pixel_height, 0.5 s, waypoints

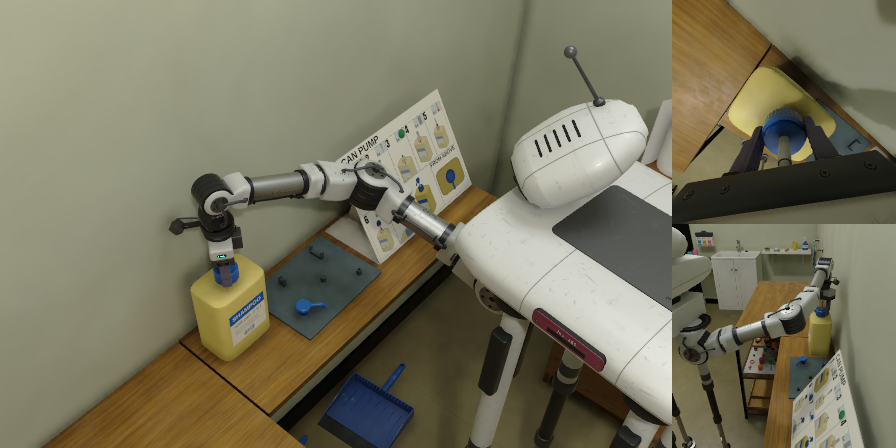R -246 1160 1072, 1 100 2, -20 -2 98, 53. Base. Camera 1377, 0 69 72, 100 1 0

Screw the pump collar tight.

R225270217501584502494
